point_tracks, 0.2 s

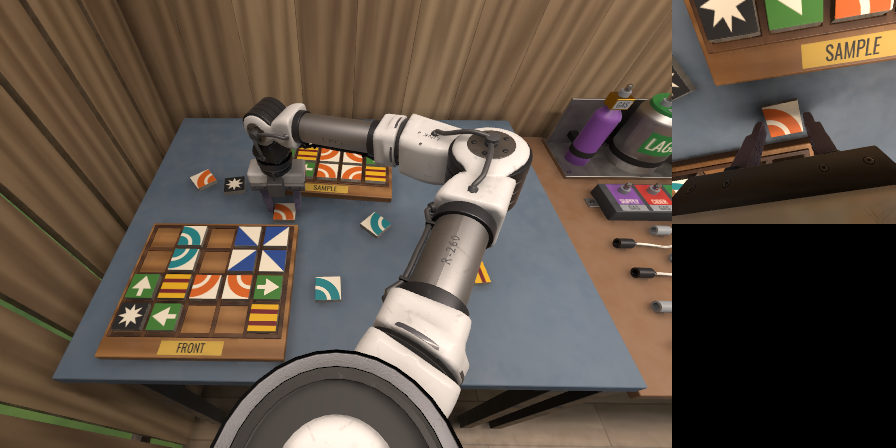R -119 -42 746, 0 61 80, 100 0 -1, 52. Base. Head 0 52. Camera 595, 0 -62 -79
0: (275.2, 165.1, 0.650)
1: (267.2, 204.4, 0.746)
2: (298.8, 204.5, 0.745)
base: (0.000, 0.000, 0.000)
head: (0.001, 0.907)

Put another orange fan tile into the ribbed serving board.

0: (275.4, 167.0, 0.656)
1: (264.8, 205.7, 0.751)
2: (301.4, 205.9, 0.751)
